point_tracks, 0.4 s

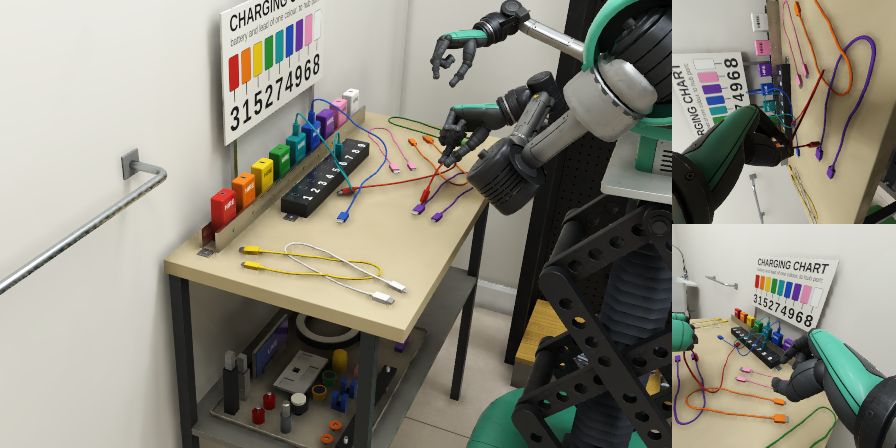R 239 -321 1746, -34 94 -8, -89 -35 -30, 14, tips 15 27 124, 15 67 126, 6 44 74, -10 40 66, -22 39 60. L 214 -126 1551, -60 79 -12, 66 40 -64, 0, tips 15 -39 125, 16 -53 126, 6 -45 63, -10 -43 57, -22 -41 51. Base. Camera 744, 4 -87 -50
0: (462.4, 26.0, 1.756)
1: (450.9, 79.4, 1.751)
2: (437.7, 73.1, 1.741)
3: (0.015, 0.027, 0.124)
4: (0.015, 0.067, 0.126)
5: (0.006, 0.044, 0.074)
6: (-0.010, 0.040, 0.066)
7: (-0.022, 0.039, 0.060)
10: (480.8, 110.2, 1.566)
11: (449.1, 159.8, 1.544)
12: (441.4, 156.3, 1.557)
13: (0.015, -0.039, 0.125)
14: (0.016, -0.053, 0.126)
15: (0.006, -0.045, 0.063)
16: (-0.010, -0.043, 0.057)
17: (-0.022, -0.041, 0.051)
base: (0.000, 0.000, 0.000)

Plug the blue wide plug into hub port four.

4: (0.015, 0.067, 0.125)
5: (0.006, 0.044, 0.075)
7: (-0.021, 0.039, 0.060)
10: (477.4, 109.2, 1.565)
11: (446.3, 159.0, 1.543)
12: (438.5, 155.5, 1.556)
13: (0.016, -0.051, 0.121)
14: (0.018, -0.042, 0.122)
16: (-0.010, -0.043, 0.056)
17: (-0.021, -0.041, 0.052)
